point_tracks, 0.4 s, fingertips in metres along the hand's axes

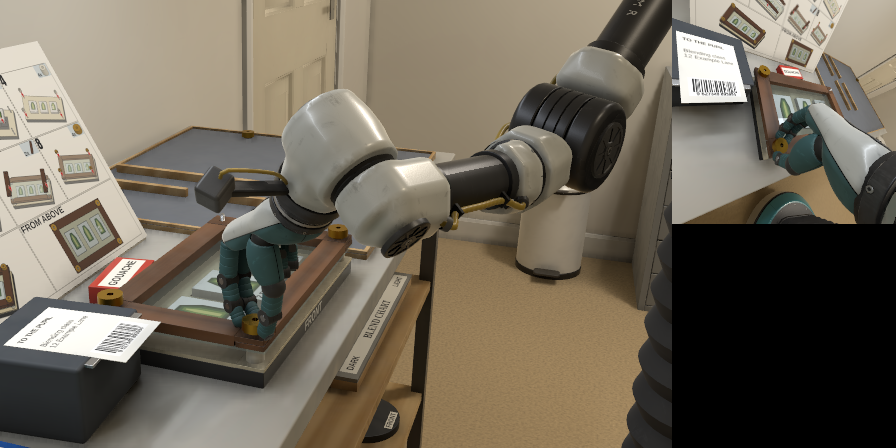R -78 91 791, -3 94 34, -58 -30 76, 18, tips 14 30 124, 24 62 125, 7 62 125, -10 43 56, -22 42 51. Base. Camera 434, 3 -94 -35
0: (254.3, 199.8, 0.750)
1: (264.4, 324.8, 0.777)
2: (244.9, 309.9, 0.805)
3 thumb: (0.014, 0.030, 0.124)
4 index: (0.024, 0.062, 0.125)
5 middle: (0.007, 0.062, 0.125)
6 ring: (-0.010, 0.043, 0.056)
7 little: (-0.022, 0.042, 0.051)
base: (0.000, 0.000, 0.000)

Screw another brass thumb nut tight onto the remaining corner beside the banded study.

0: (253.6, 198.5, 0.749)
1: (257.7, 320.8, 0.782)
2: (250.5, 310.8, 0.801)
3 thumb: (0.019, 0.049, 0.118)
4 index: (0.022, 0.055, 0.123)
5 middle: (0.006, 0.055, 0.122)
